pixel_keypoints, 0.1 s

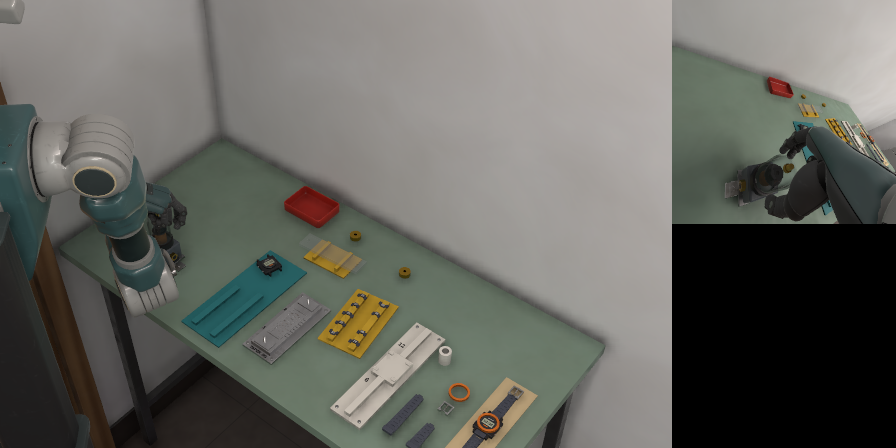R -381 0 1979, 1 72 70, 98 -15 14, 60, tips 15 10 125, 23 85 126, 6 85 125, -10 40 66, -21 39 60. Base. Camera 2241, -2 -73 -68

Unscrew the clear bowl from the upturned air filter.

R314438503303506502343496502t500498500i500501500m500501500r500500500l500500500 B500500500
